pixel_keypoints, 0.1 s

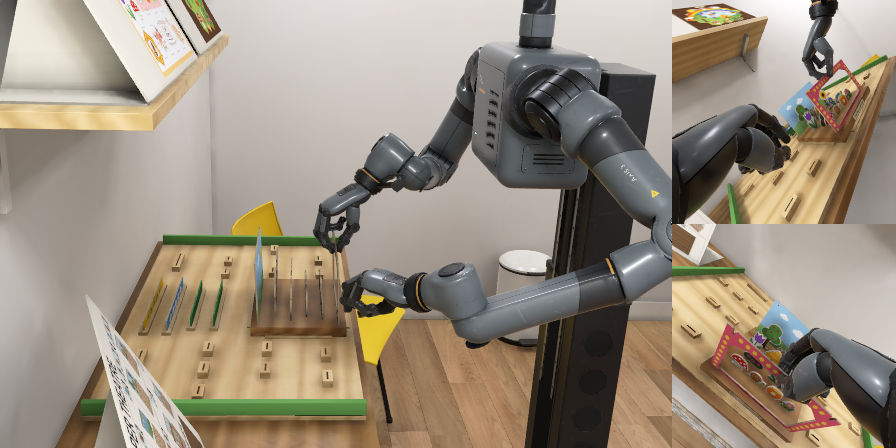R 3 47 1611, -6 96 29, -98 0 -21, 0, tips 18 44 120, 25 59 122, 6 56 120, -12 33 67. L 49 160 1374, -44 69 57, 66 68 -31, 5, tips 19 -52 119, 26 -73 125, 6 -73 125, -12 -33 68. Base. Camera 704, 3 -95 -31

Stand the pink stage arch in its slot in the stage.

R504450500509533501492533499t502487501i501506500m500511505r500500500 L559567500530638501522627499t500500500i500500500m500500500r500500500 B500500500
